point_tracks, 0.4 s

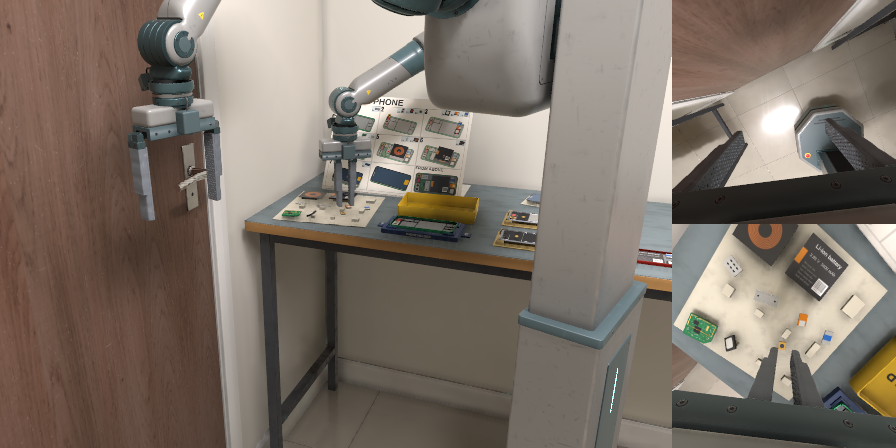R 24 -61 1621, 1 94 34, 97 -9 22, 21. L -260 -37 1041, 1 94 34, 63 -26 73, 128. Base. Camera 534, 0 -94 -34
0: (344.1, 155.5, 1.580)
1: (336.8, 200.6, 1.616)
2: (351.7, 199.4, 1.625)
10: (175.0, 130.9, 1.000)
11: (215.4, 191.3, 1.095)
12: (144.1, 212.1, 0.987)
base: (0.000, 0.000, 0.000)

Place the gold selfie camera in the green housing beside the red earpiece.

0: (342.5, 157.6, 1.586)
1: (335.1, 202.5, 1.622)
2: (349.9, 201.3, 1.631)
10: (175.2, 130.8, 1.000)
11: (215.6, 191.2, 1.095)
12: (144.4, 212.0, 0.987)
